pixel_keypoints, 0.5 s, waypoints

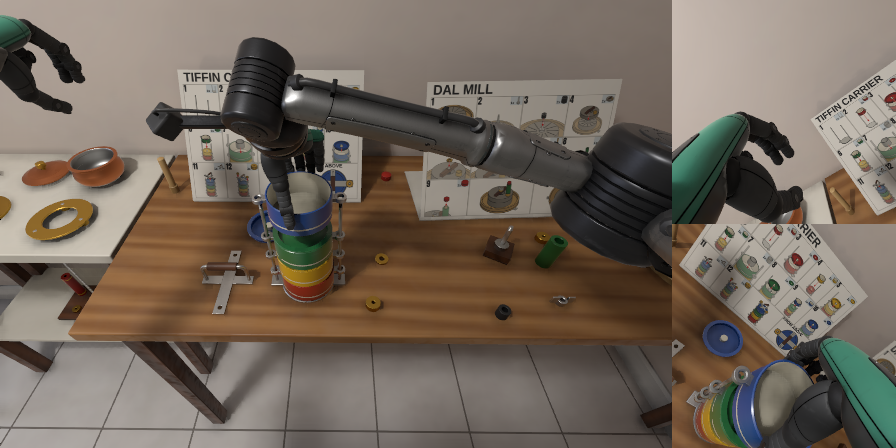R -65 -45 482, 9 71 70, -3 -70 71, 95, tips 15 -13 123, 21 96 126, 5 98 125, -12 96 122, -28 92 108. L -376 -187 445, 0 22 98, 0 98 -22, 32, tips 15 -23 124, 24 -70 125, 6 -70 125, -10 -40 66, -21 -39 60. Base. Head 0 42. Camera 541, 0 -70 -72

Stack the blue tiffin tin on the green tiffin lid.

R440355523455496533459433507t498520504i499492501m501487500r500495501 L139189499227325498234272501t500501500i500500500m500500500r500500499l500500500 B500500500
